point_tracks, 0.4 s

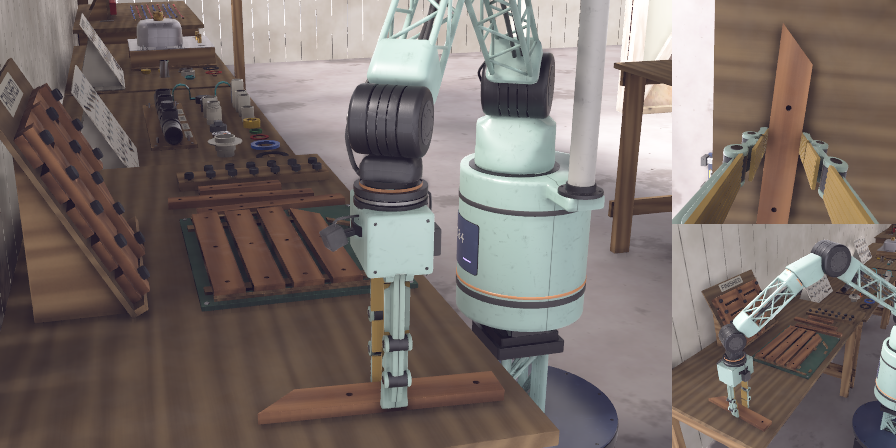R 68 198 1184, 1 95 32, -17 -32 93, 51. Base. Camera 613, -1 -94 -33
0: (388.6, 290.8, 1.145)
1: (393.9, 389.8, 1.151)
2: (381.9, 363.7, 1.217)
base: (0.000, 0.000, 0.000)

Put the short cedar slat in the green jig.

0: (388.1, 264.7, 1.142)
1: (391.9, 362.3, 1.152)
2: (382.8, 340.9, 1.210)
